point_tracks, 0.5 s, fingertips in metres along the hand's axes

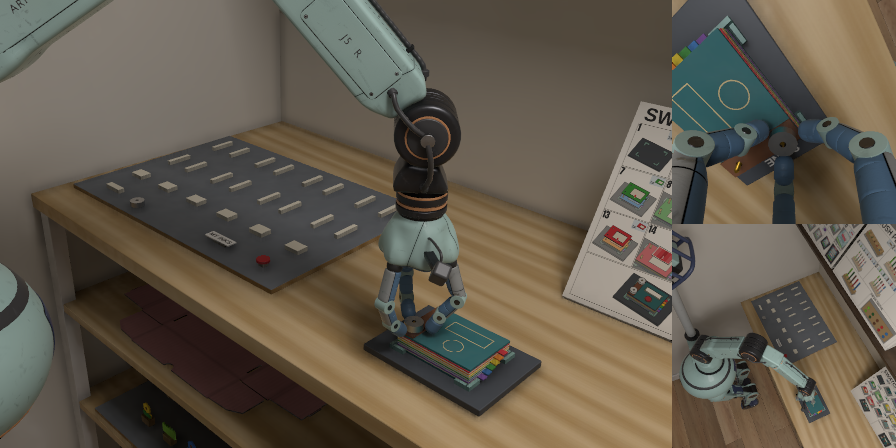R 97 119 948, -1 90 43, -94 -16 31, 30, tips 0 -23 146, 20 11 146, -20 12 147. Base. Camera 580, 2 -90 -44
0: (418.4, 232.3, 0.896)
1: (432.1, 322.0, 0.940)
2: (393.6, 314.0, 0.956)
3 thumb: (0.000, -0.023, 0.146)
4 index: (0.020, 0.011, 0.146)
5 middle: (-0.020, 0.012, 0.147)
base: (0.000, 0.000, 0.000)

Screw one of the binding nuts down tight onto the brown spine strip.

0: (418.4, 232.3, 0.896)
1: (428.5, 321.2, 0.942)
2: (397.1, 314.7, 0.954)
3 thumb: (0.000, -0.019, 0.146)
4 index: (0.016, 0.009, 0.146)
5 middle: (-0.016, 0.009, 0.146)
